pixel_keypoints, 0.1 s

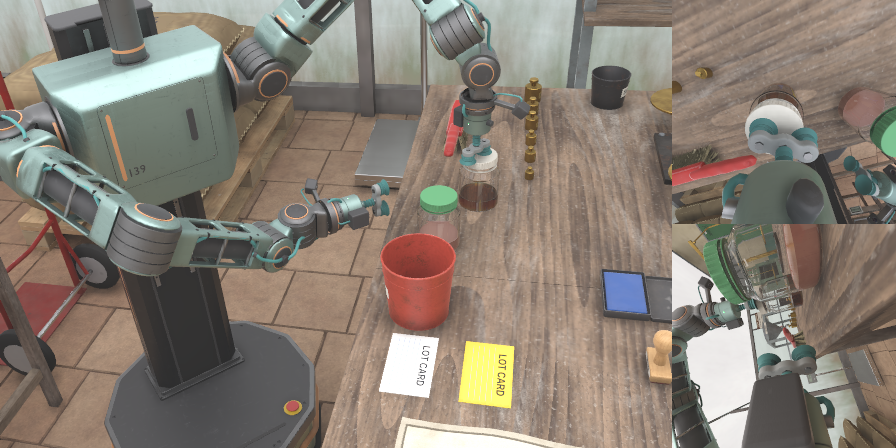R 97 -51 1419, 89 -29 34, 5 82 57, 40. L 275 -132 1424, 8 81 58, -75 43 -51, 0. Camera 1711, -8 -81 -58

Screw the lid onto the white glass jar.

R494486500548440500548479500 L642321504635407504642401503
